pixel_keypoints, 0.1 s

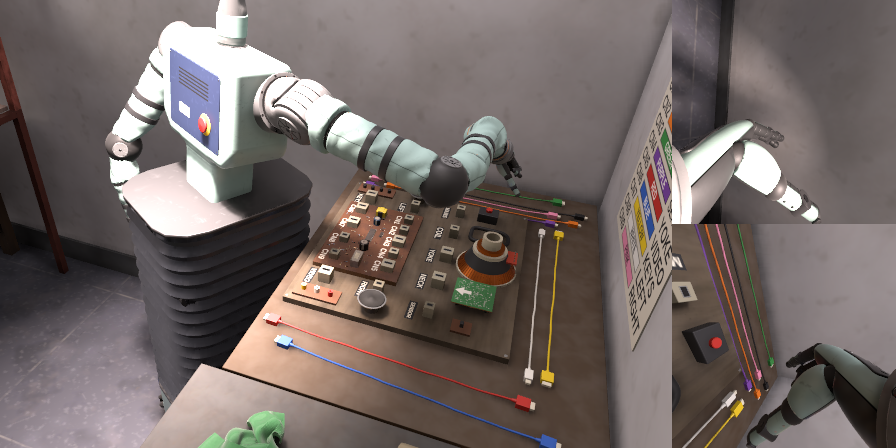R 445 -99 1368, 55 79 29, 31 -51 80, 61, tips 13 -11 103, 13 89 104, 5 36 63. L -422 -38 1734, 74 -60 31, 20 -24 -95, 81, tips 13 10 103, 18 -89 104, 3 -90 105. Base. Camera 1613, 4 -82 -56

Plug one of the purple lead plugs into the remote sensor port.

R660381496679456494684430497t500500500i500500500m500500500 L332515500363474500364486500t500500500i500500500m500500500 B500500500
